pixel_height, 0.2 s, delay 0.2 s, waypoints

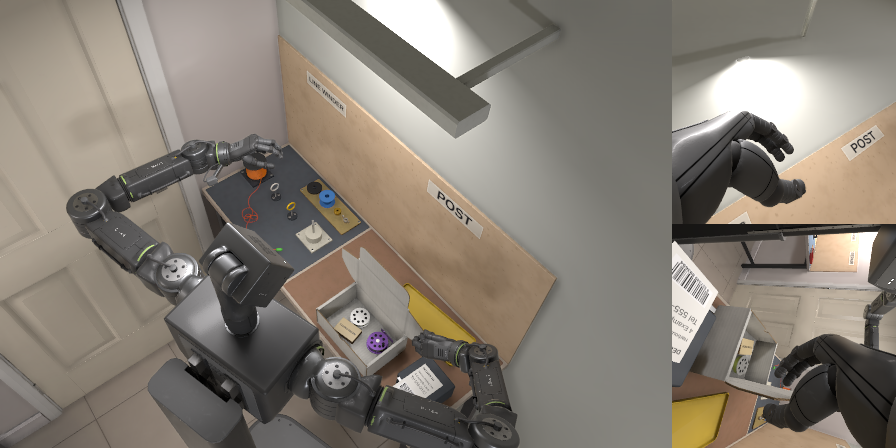R 228 1440 677, -6 67 74, -100 -2 -6, 29, tips 12 18 104, 20 61 105, 5 60 106, -8 34 55, -18 33 50. L -171 1146 1049, 85 53 -2, -53 83 -15, 29, tips 13 -19 105, 20 -60 105, 5 -60 105, -8 -33 56, -17 -33 50. Base. Camera 1644, -1 81 59, 100 1 0

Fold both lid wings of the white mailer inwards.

R430337209504495499500t501500500i500500500m500499500r500499500l500500500 L307200361577565504499t500500500i500501500m500501500r500500500l499500499 B500500500
